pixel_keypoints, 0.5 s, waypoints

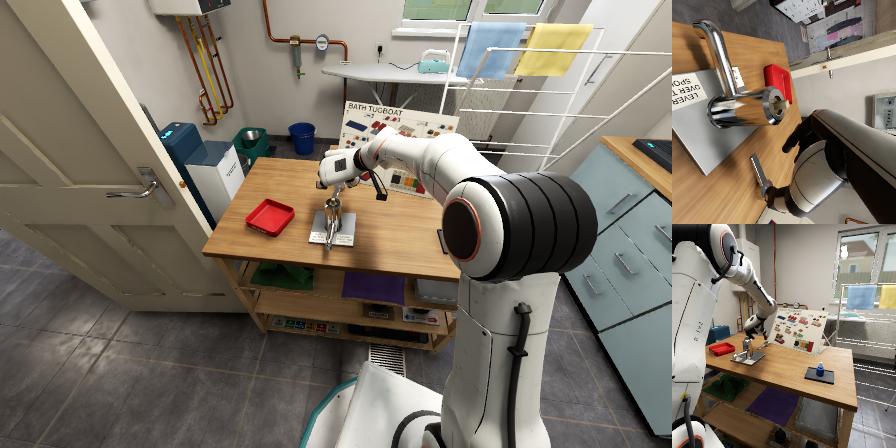R 5 -137 863, 3 8 100, -100 6 2, 45, tips 22 21 176, 22 112 178, 9 62 105, -14 56 93, -30 56 85. Base. Camera 647, 0 -67 -74

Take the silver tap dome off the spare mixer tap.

R496435292508456323483457319t500500500i500500500m500500501r500501501l500500500 B500500500
